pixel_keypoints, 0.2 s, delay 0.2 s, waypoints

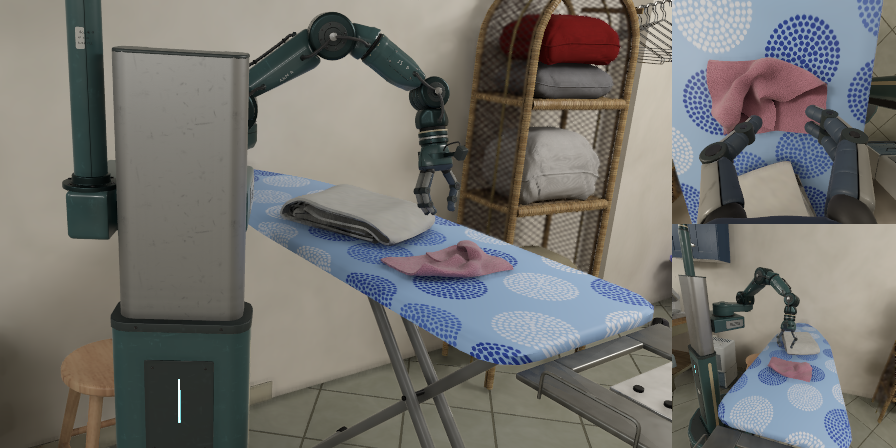R 212 -36 1387, 11 99 6, -82 12 -56, 43, tips 0 -30 122, 10 28 123, -10 28 123. Camera 1385, 6 -96 -29

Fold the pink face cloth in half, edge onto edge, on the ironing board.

R617433521620514532605518543t500512498i500490498m500491498
